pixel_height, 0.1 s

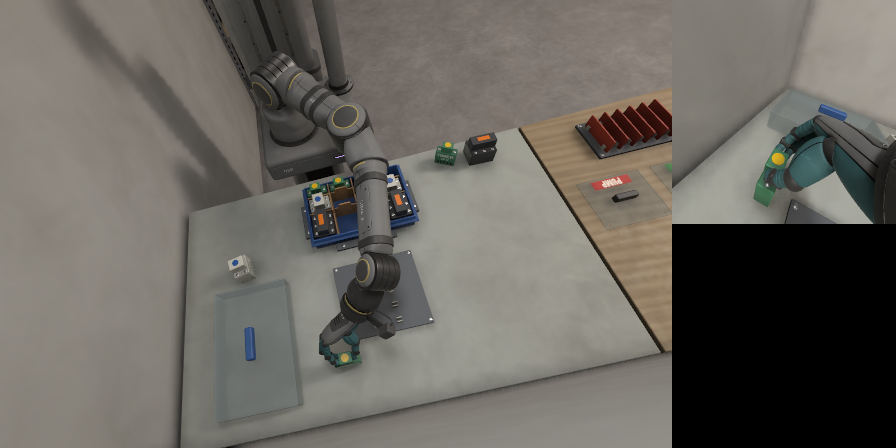R -103 707 67, 9 87 -49, -98 0 -19, 23, tips 13 20 105, 18 56 106, 4 57 105. Base. Camera 773, -15 87 46, 99 17 0

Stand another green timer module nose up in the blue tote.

R343356068500500500485t502520494i499486495m500494498 B500500500
